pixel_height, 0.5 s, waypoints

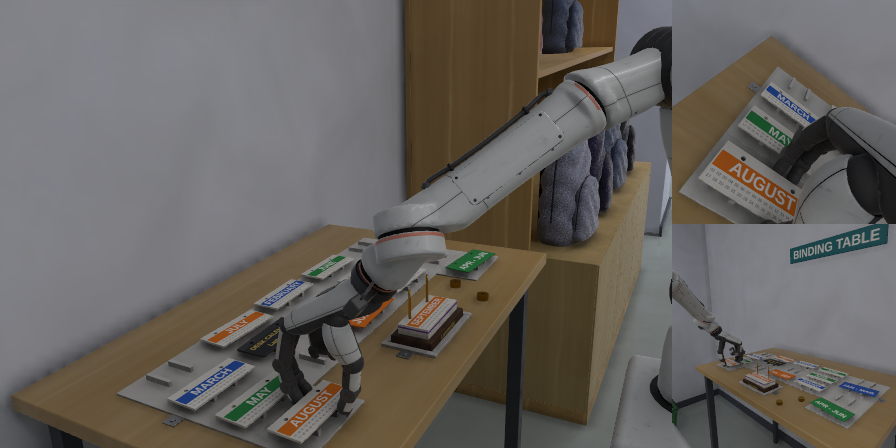R -45 512 807, 0 100 -1, -85 0 53, 54, tips 21 28 177, 33 104 178, 9 104 178, -14 57 90, -30 57 81. Base. Camera 542, -1 30 95, 100 5 0

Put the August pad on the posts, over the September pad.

R348337091500499500485t500507499i500495499m500497500r500501493l500501495 B500500500
